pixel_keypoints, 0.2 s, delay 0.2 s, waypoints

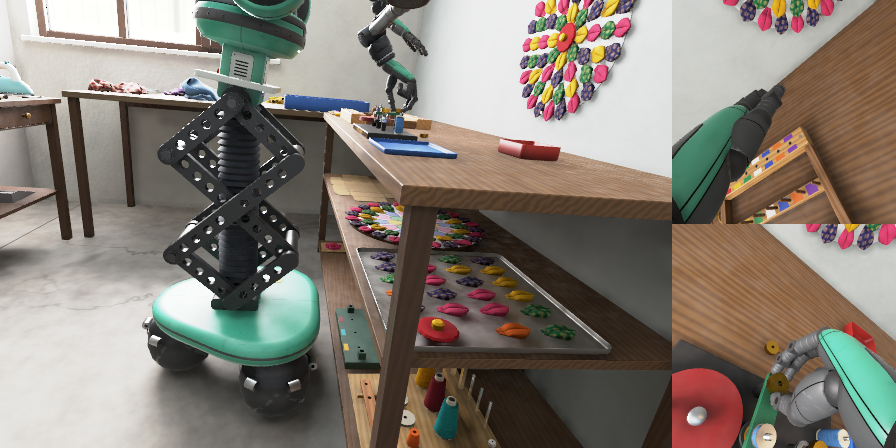R 191 -353 1213, -8 94 32, 100 8 2, 17, tips 12 31 124, 26 63 125, 7 63 125, -9 40 60, -21 40 54. L 224 -610 1452, -9 94 32, -99 -6 -10, 29, tips 56 -104 74, 27 -143 97, 5 -153 102, -18 -145 97, -39 -121 88. Base. Camera 916, 9 -95 -31

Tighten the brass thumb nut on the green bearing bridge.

R567262503557324504565325501t508532486i495482493m498486494r499501497l500501498 L565195501551248501568251501t500500500i500499500m500500500r500500500l500498497 B501500500
